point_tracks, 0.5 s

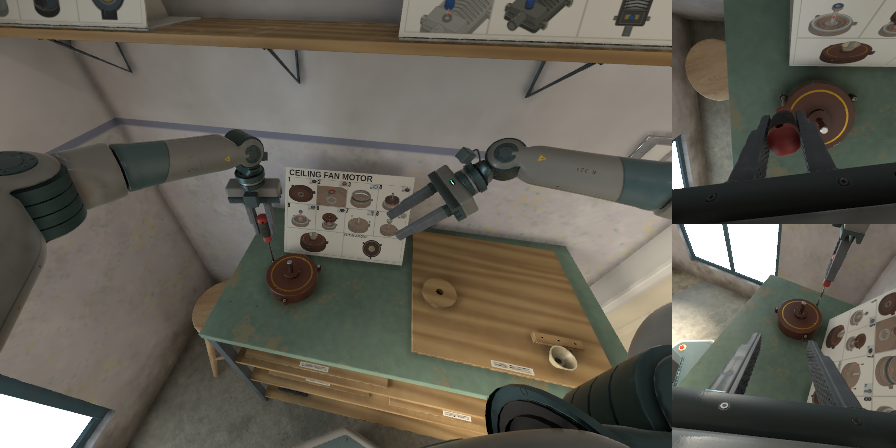R 148 0 620, -78 51 37, -13 -70 70, 60. L -208 16 751, 0 71 70, 100 -1 1, 33. Base. Camera 1587, 0 -71 -71
0: (441.8, 195.9, 0.577)
1: (401.0, 235.0, 0.592)
2: (391.3, 212.0, 0.649)
10: (255.6, 196.3, 0.667)
11: (273.4, 228.3, 0.751)
12: (255.5, 228.4, 0.751)
base: (0.000, 0.000, 0.000)

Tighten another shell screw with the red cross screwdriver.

0: (442.1, 196.0, 0.575)
1: (401.3, 235.2, 0.591)
2: (391.5, 212.0, 0.648)
10: (254.6, 196.1, 0.666)
11: (267.5, 223.3, 0.764)
12: (259.4, 233.0, 0.736)
